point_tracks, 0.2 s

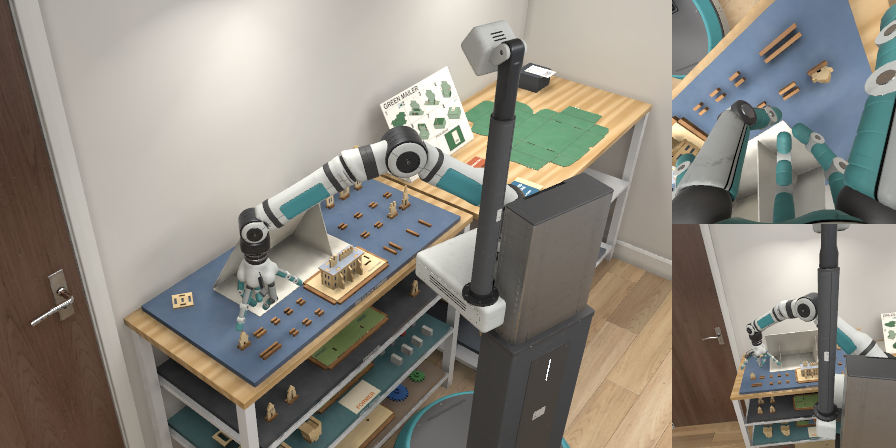R -200 206 2007, 1 81 59, -77 -37 52, 19, tips 0 -17 146, 112 -36 129, 10 15 146, -10 14 147, -112 -36 129. Base. Camera 1461, -1 -81 -58
0: (256.2, 266.0, 1.936)
1: (264.8, 304.2, 1.997)
2: (254.2, 297.9, 2.017)
3: (0.000, -0.017, 0.146)
4: (0.112, -0.036, 0.129)
5: (0.010, 0.015, 0.146)
6: (-0.010, 0.014, 0.147)
7: (-0.112, -0.036, 0.129)
base: (0.000, 0.000, 0.000)

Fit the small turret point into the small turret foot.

0: (243.4, 278.8, 1.919)
1: (252.4, 317.2, 1.979)
2: (241.9, 310.7, 2.000)
5: (0.010, 0.014, 0.147)
6: (-0.010, 0.014, 0.146)
